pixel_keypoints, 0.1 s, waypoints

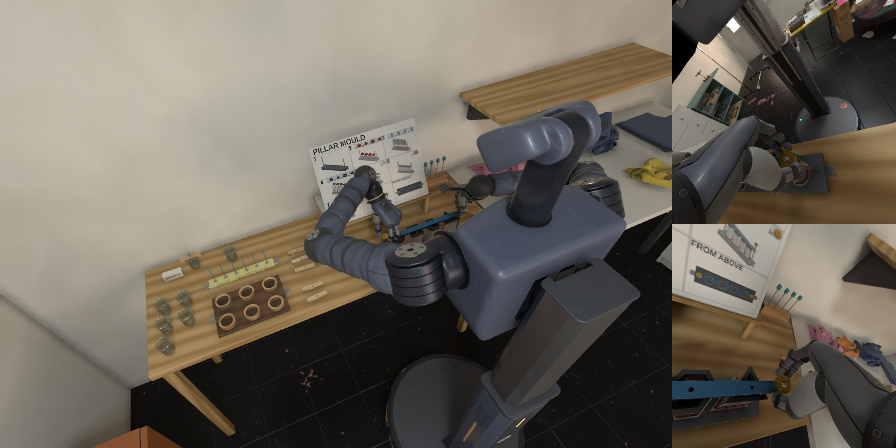R 449 -56 1310, 8 69 72, 12 -73 68, 24, tips 13 27 124, 24 64 125, 6 68 125, -9 42 57, -22 42 51. L 171 40 1247, 8 69 72, -68 -49 54, 21, tips 25 -29 124, 25 -66 125, 5 -66 125, -10 -42 57, -22 -41 52. Base. Camera 1097, -8 -69 -72

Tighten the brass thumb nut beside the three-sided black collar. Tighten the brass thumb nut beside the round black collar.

R628437500624484497622468503t500496500i500504500m500504500r499501499l501499500 L549479500543510503554521498t498504500i500498500m500497500r501501500l501500500 B499500500
